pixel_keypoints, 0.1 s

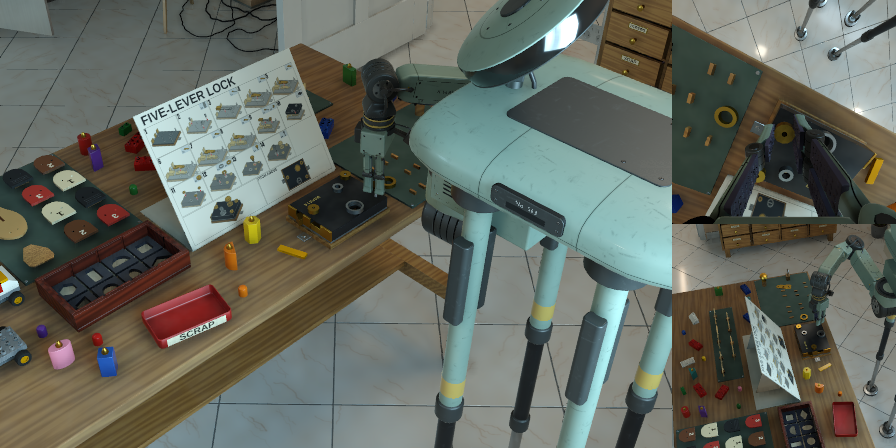R 87 -92 1837, 0 78 63, -32 59 -74, 23. Base. Camera 1960, 0 -78 -63

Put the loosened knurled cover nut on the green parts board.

R544350495545415493538427497 B500500500
